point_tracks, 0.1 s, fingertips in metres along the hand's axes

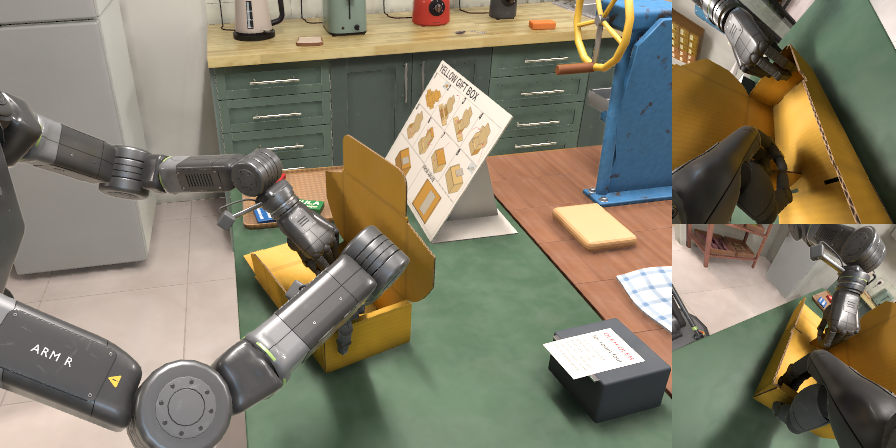R 5 183 983, 7 89 46, -42 -39 82, 4, tips 15 36 124, 22 54 123, 5 55 121, -10 43 54, -22 42 51. L -28 95 1166, 25 73 63, -69 -32 65, 0, tips 15 -39 106, 19 -53 107, 7 -45 63, -10 -43 56, -21 -42 51. Base. Camera 688, -3 -87 -49
0: (332.5, 275.6, 0.928)
1: (341.5, 345.5, 0.973)
2: (335.0, 337.2, 0.992)
3 thumb: (0.015, 0.036, 0.124)
4 index: (0.022, 0.054, 0.123)
5 middle: (0.005, 0.055, 0.121)
6 ring: (-0.010, 0.043, 0.054)
7 little: (-0.022, 0.042, 0.051)
10: (301.2, 226.8, 1.090)
11: (315.9, 272.4, 1.173)
12: (323.3, 276.5, 1.160)
13 thumb: (0.015, -0.039, 0.106)
14 index: (0.019, -0.053, 0.107)
15 middle: (0.007, -0.045, 0.063)
16 ring: (-0.010, -0.043, 0.056)
17 little: (-0.021, -0.042, 0.051)
base: (0.000, 0.000, 0.000)

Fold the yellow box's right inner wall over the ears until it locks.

0: (338.9, 282.5, 0.922)
1: (342.1, 349.0, 0.976)
2: (336.7, 341.1, 0.992)
3 thumb: (0.021, 0.077, 0.099)
4 index: (0.020, 0.039, 0.116)
5 middle: (0.005, 0.044, 0.115)
6 ring: (-0.011, 0.043, 0.056)
10: (301.9, 227.7, 1.091)
11: (316.5, 273.1, 1.174)
12: (324.0, 277.3, 1.161)
13 thumb: (0.021, -0.063, 0.089)
14 index: (0.024, -0.032, 0.090)
